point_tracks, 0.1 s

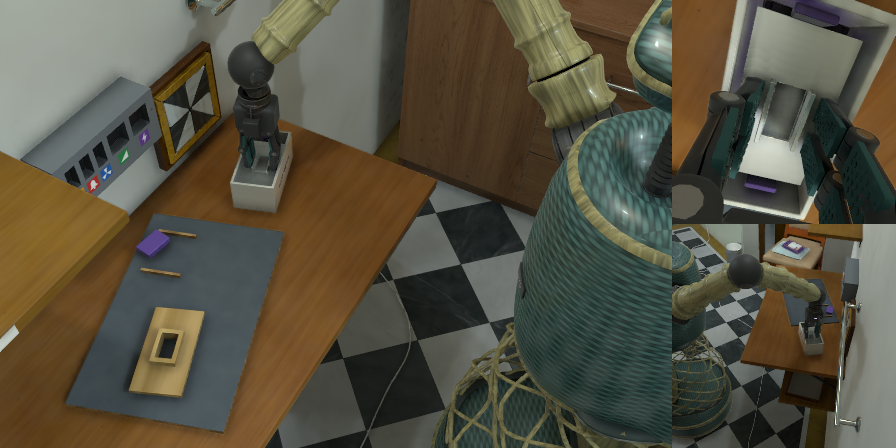R -156 -145 1527, 1 65 76, 99 12 -12, 42. Camera 1142, 0 -65 -76
0: (255.5, 110.1, 1.436)
1: (246.5, 152.4, 1.531)
2: (275.2, 155.7, 1.523)

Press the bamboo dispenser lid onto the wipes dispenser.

0: (254.7, 102.0, 1.422)
1: (245.7, 145.2, 1.517)
2: (274.5, 148.5, 1.509)
